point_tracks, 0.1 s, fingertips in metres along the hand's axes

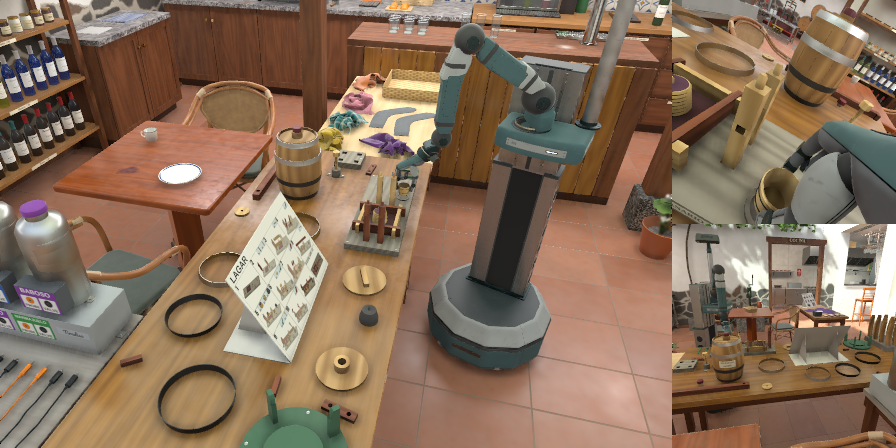R 263 -143 1912, -8 93 35, -95 -18 25, 24, tips 14 19 124, 15 70 125, 6 45 63. Base. Camera 1049, 0 -82 -57
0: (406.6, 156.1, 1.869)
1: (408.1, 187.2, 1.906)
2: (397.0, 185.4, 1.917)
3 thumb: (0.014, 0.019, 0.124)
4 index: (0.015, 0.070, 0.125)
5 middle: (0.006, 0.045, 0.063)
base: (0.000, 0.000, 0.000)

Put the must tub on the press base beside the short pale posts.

0: (406.1, 158.7, 1.876)
1: (405.7, 189.3, 1.915)
2: (398.5, 188.2, 1.922)
3 thumb: (0.014, 0.030, 0.122)
4 index: (0.017, 0.059, 0.123)
